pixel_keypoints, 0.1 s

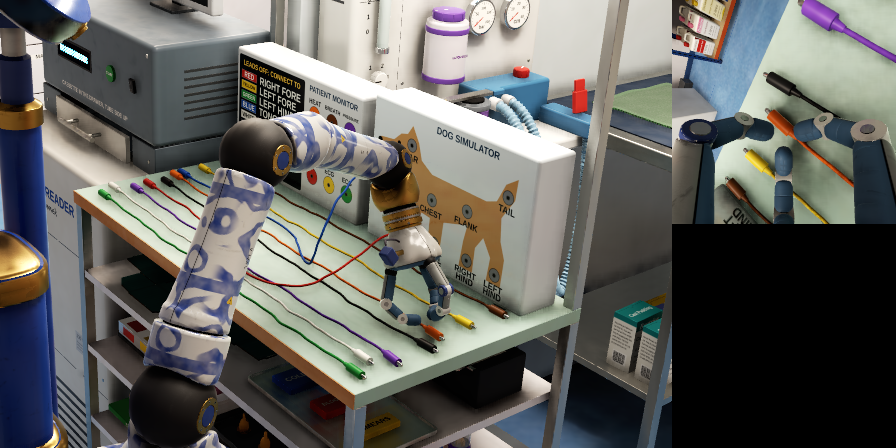R 144 151 1719, 25 97 -3, -54 16 82, 22, tips 0 -19 132, 16 10 133, -17 9 132. Base. Camera 842, 5 -91 -40

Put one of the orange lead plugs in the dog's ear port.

R572546502601656501582660503t500500500i500500500m500500500
